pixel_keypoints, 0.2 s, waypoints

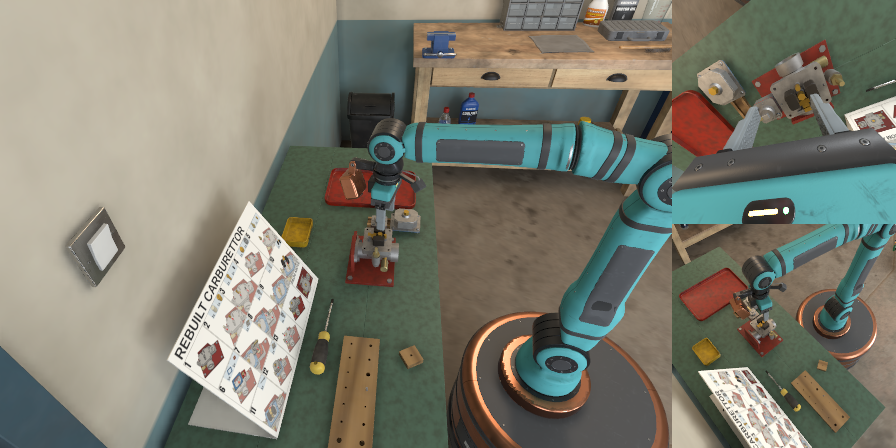R 131 -22 1092, 5 74 67, -38 63 -67, 71. Camera 871, -4 -75 -66

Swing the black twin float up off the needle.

R545450497544489497542520497
